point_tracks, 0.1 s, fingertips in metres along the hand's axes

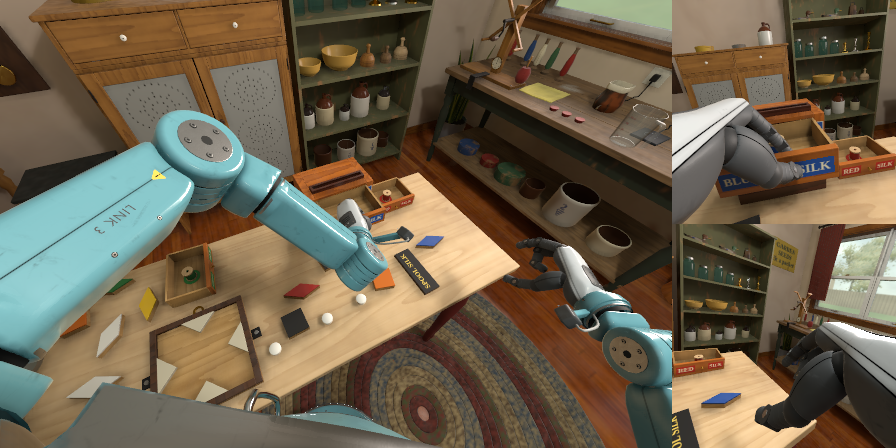R 368 77 523, -35 4 94, 48 -85 21, 41, tips 15 8 124, 15 85 125, 6 43 74. L 67 -17 632, 38 4 92, 57 78 -26, 3, tips 14 -31 125, 16 -54 125, 6 -45 62. Base. Camera 651, 0 -64 -76
0: (591.5, 268.3, 0.410)
1: (510.9, 274.4, 0.516)
2: (520.8, 247.9, 0.529)
3 thumb: (0.015, 0.008, 0.124)
4 index: (0.015, 0.085, 0.125)
5 middle: (0.006, 0.043, 0.074)
10: (345.6, 212.6, 0.521)
11: (365.0, 219.9, 0.629)
12: (359.4, 212.6, 0.635)
13 thumb: (0.014, -0.031, 0.125)
14 index: (0.016, -0.054, 0.125)
15 middle: (0.006, -0.045, 0.062)
base: (0.000, 0.000, 0.000)

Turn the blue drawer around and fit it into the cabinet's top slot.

0: (591.6, 268.3, 0.410)
1: (510.9, 274.5, 0.516)
2: (520.8, 247.8, 0.529)
4 index: (0.015, 0.086, 0.125)
5 middle: (0.006, 0.044, 0.075)
10: (346.6, 209.9, 0.521)
11: (364.6, 219.4, 0.629)
12: (359.8, 213.1, 0.635)
13 thumb: (0.016, -0.041, 0.123)
14 index: (0.018, -0.046, 0.122)
15 middle: (0.006, -0.045, 0.063)
